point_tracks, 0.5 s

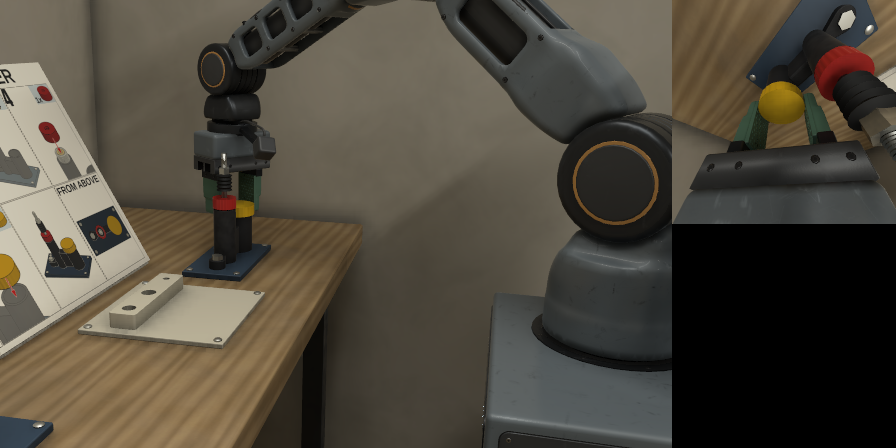R -148 -30 1060, -3 97 25, -73 15 -66, 46. Camera 318, 3 -97 -25
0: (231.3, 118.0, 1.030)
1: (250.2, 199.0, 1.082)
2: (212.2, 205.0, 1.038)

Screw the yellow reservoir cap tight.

0: (238.2, 118.1, 1.033)
1: (258.0, 202.7, 1.061)
2: (219.4, 200.9, 1.065)
